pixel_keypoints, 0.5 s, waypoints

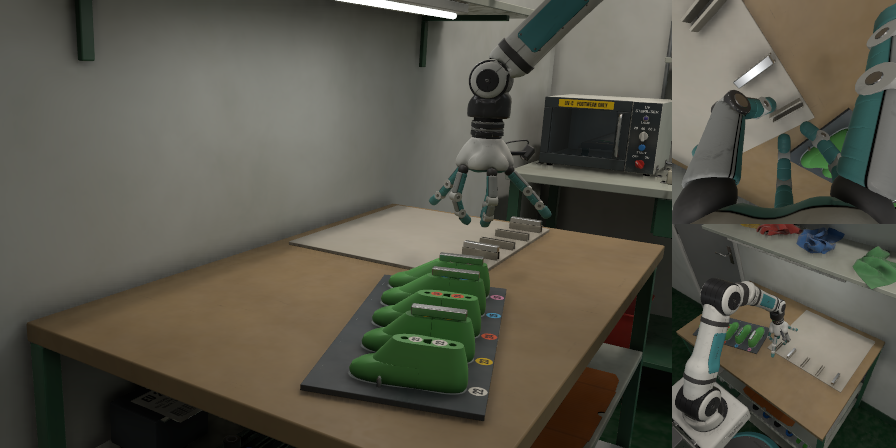R 272 -15 1302, -3 97 23, -50 18 -84, 43, tips 0 -29 147, 113 -37 129, 18 24 146, -17 24 147, -108 -35 133. Base. Camera 385, 3 -97 -23

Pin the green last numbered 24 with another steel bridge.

R649417552651502551637511551t500500500i500500500m500500500r499500500l496499496 B500500500
